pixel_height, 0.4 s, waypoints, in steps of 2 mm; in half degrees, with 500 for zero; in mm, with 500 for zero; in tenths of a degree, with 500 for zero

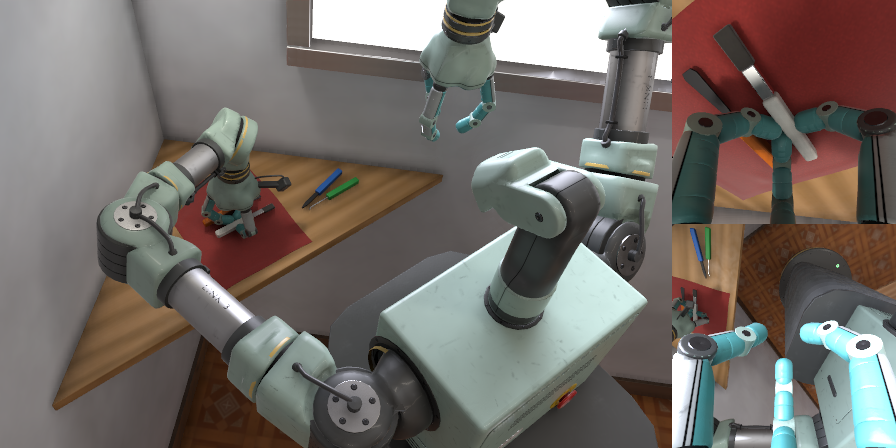R 177 615 661, 0 100 0, 39 0 -92, 35, tips 0 -26 146, 22 13 147, -22 13 147. L -151 993 762, -5 100 0, 59 3 -81, 10, tips 0 18 132, 8 -7 131, -7 -7 131. Base. Camera 1858, 3 79 61, 100 -4 0

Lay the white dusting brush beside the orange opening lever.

R443120621500500501501t500499500i500500500m500500500 L234223432500500500490t500495497i497504497m502505497 B500500500
